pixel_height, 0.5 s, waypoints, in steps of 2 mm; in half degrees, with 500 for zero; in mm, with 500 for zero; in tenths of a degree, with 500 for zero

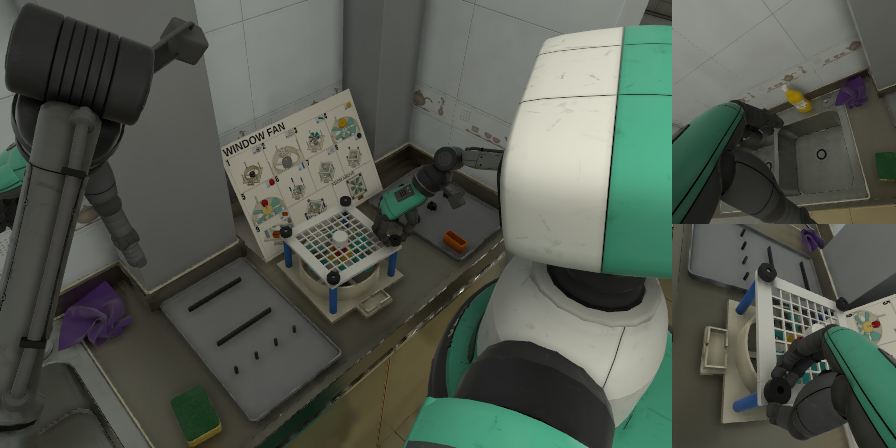R 136 810 814, 0 100 -1, -98 0 -19, 20, tips 13 28 124, 24 64 125, 6 63 125, -10 40 61, -21 39 55. L -228 332 340, 0 100 0, 87 0 -49, 96, tips 15 12 123, 21 -106 124, 4 -106 125, -13 -107 122, -28 -104 102. Base. Camera 1719, 0 69 73, 100 -1 0

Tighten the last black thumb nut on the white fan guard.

R394236456500619500485t505514496i499494498m500492497r500501495l500501497 L087232693 B500500500
